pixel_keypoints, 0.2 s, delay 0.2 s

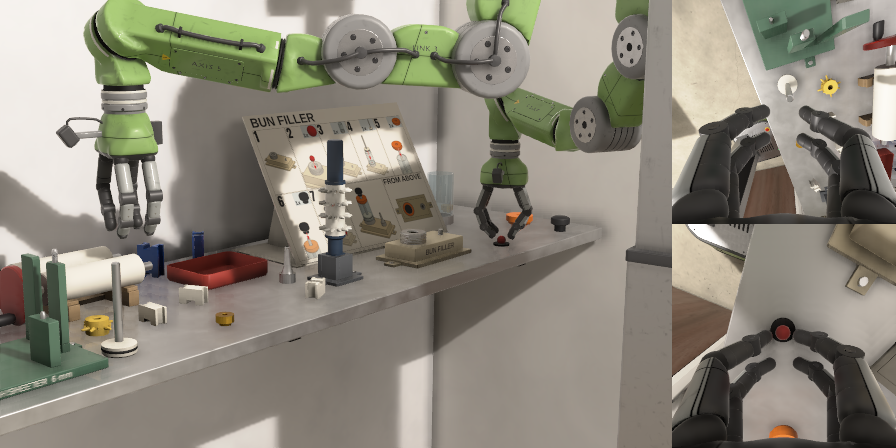R 334 13 2095, 0 98 20, -95 -6 29, 22, tips 18 -20 146, 18 18 146, -18 18 146, -18 -18 146. L -277 -2 1402, 0 98 21, -50 -18 85, 32, tips 18 24 146, 18 -24 147, -18 -24 147, -18 24 147. Base. Camera 466, 0 -98 -20

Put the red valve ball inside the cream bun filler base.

R666424500677513500652511501t500497501i500504501m500504501r500496501 L290364500287492501301503498t500500500i500500500m500500500r500500500 B500500500
